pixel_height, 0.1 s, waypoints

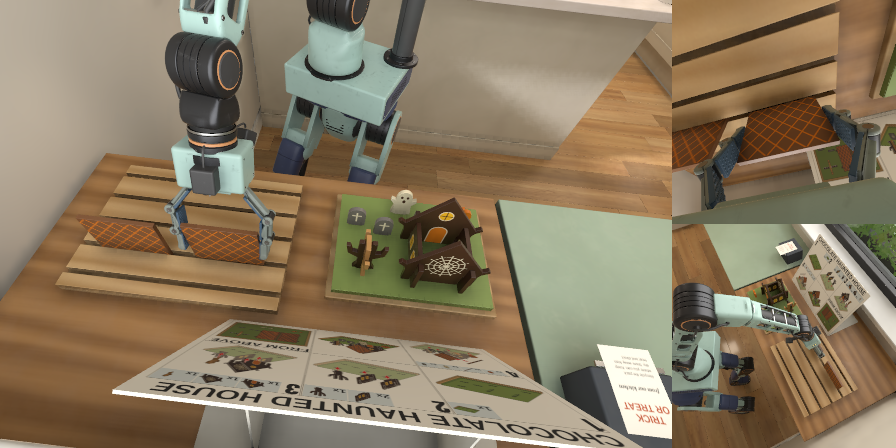R -154 497 299, -4 94 -34, 99 0 -10, 121. Camera 545, 5 81 58, 100 -7 0

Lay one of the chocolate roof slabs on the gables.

R232236079504510496491
